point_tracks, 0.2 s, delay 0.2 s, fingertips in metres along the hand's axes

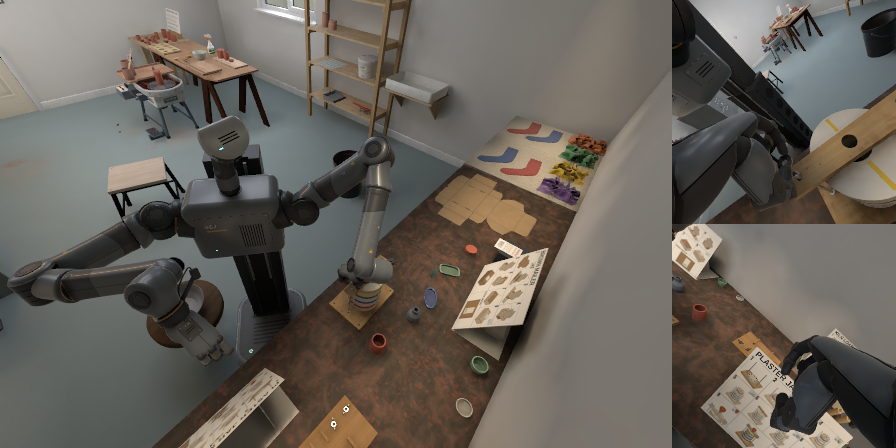R -297 306 690, -4 69 73, 81 44 -38, 14, tips 17 25 107, 26 67 109, 6 44 75, -13 40 67. L 54 214 1033, -4 70 71, 73 51 -46, 7, tips 18 -29 108, 25 -61 109, 6 -44 66, -13 -42 58. Base. Camera 1859, 4 -69 -72
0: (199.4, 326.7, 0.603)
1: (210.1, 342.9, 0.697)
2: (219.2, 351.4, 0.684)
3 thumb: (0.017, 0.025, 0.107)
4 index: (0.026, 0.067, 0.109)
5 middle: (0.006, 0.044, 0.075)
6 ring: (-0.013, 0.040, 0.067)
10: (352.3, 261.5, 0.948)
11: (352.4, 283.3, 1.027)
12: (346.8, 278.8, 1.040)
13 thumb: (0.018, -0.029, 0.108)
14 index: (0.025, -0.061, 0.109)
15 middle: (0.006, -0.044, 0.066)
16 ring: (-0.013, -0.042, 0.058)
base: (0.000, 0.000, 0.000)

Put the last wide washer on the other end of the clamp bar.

0: (199.4, 326.9, 0.603)
1: (210.2, 343.0, 0.697)
2: (219.3, 351.5, 0.684)
3 thumb: (0.017, 0.024, 0.107)
5 middle: (0.006, 0.044, 0.074)
10: (354.4, 262.6, 0.939)
11: (353.6, 283.8, 1.020)
12: (349.4, 280.5, 1.029)
13 thumb: (0.018, -0.032, 0.107)
14 index: (0.025, -0.056, 0.107)
16 ring: (-0.013, -0.042, 0.057)
